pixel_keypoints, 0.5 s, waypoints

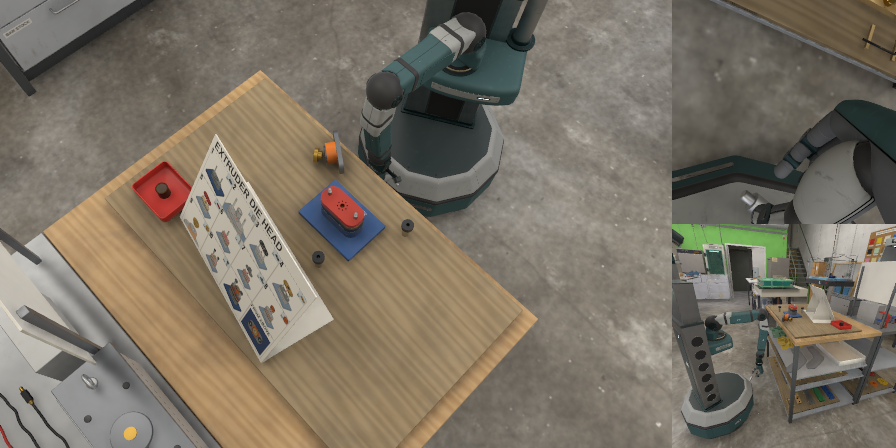R 195 -150 2065, 63 4 78, -70 46 55, 17, tips 15 25 125, 15 69 126, 7 43 74. Base. Camera 2137, 1 -39 -92

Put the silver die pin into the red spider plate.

R542430516564435516553445517t500500500i500500500m500500500 B500500500
